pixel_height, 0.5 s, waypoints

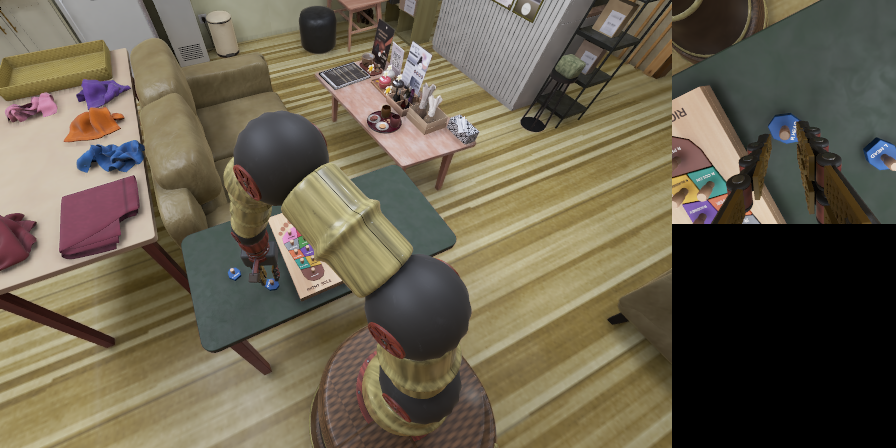R -207 896 408, 1 100 0, -100 1 -4, 28. Base. Camera 966, 0 83 56, 100 0 0

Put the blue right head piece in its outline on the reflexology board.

R270279046 B500500500
